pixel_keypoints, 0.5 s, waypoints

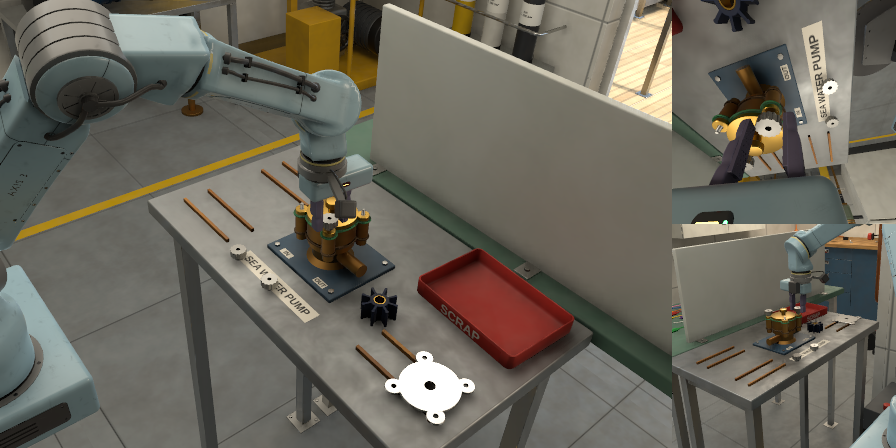R -23 -4 996, -4 80 60, -83 31 -46, 34. Base. Camera 717, 4 -80 -60

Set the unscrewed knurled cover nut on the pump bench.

R485383514499493491467478534 B500500500
